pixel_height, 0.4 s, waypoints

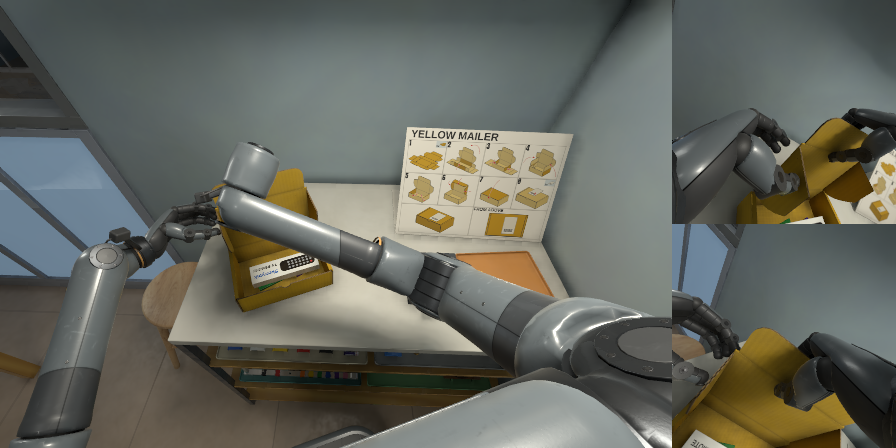R -190 479 476, -4 99 11, -34 -11 94, 0, tips 16 38 123, 24 52 123, 6 52 124, -13 52 121. L -280 509 432, 89 33 31, 35 -5 -94, 42, tips 16 -19 123, 26 -77 125, 6 -77 125, -15 -77 121. Base. Head -17 50. Camera 693, 0 77 64, 100 0 0

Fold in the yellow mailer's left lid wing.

R253201203499501500500t504527488i499488494m500490495r501494497 L228215184504500489507t500506501i500500500m500500500r500500500 B500500500 E500500
